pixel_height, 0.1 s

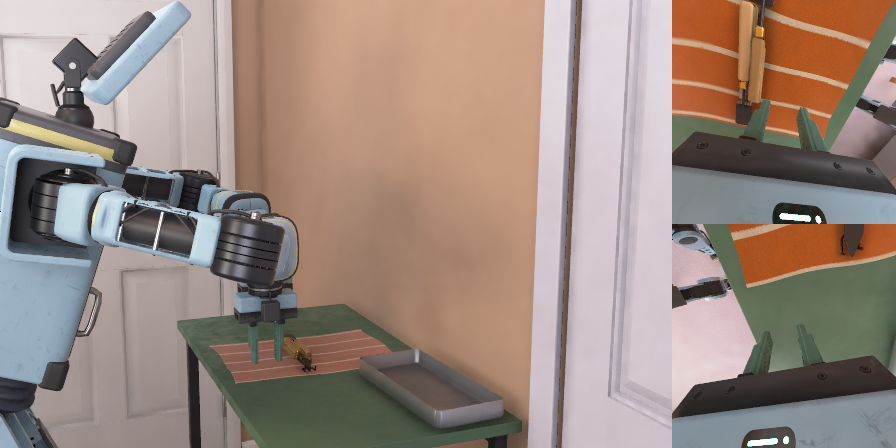R -132 507 1511, 0 100 0, 94 0 34, 35. L -153 516 1744, 0 100 -1, -94 0 -33, 38. Base. Camera 579, 0 17 99, 100 0 0

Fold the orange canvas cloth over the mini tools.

R253351065500500500500 L241322062500500500497 B500500500
